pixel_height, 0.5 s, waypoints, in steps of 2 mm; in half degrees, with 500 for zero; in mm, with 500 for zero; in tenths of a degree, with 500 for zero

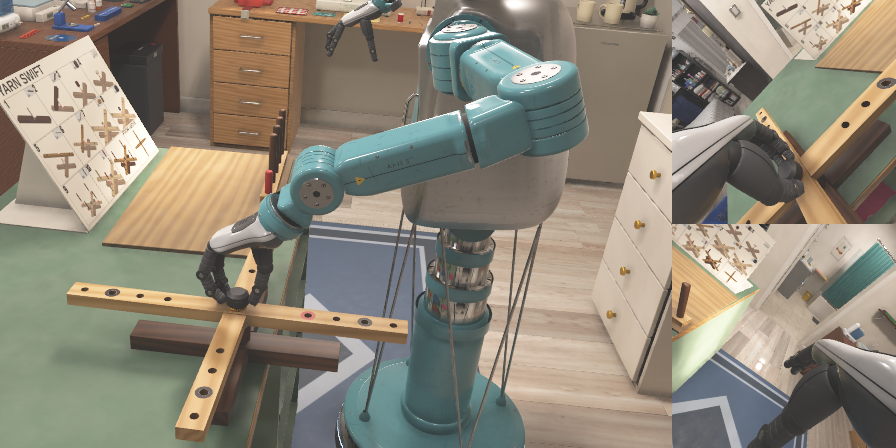R 75 420 1786, 0 100 0, -98 0 19, 96, tips 15 -12 123, 21 106 124, 4 106 125. L -94 535 813, 0 100 0, 98 0 -18, 27, tips 15 -26 125, 24 -67 126, 6 -69 126. Base. Camera 1436, 4 46 89, 100 -8 0

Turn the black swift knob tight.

R351053508500500500500t500500500i500500500 L238295449500575499480t504465486i498516495m499519493 B500500500
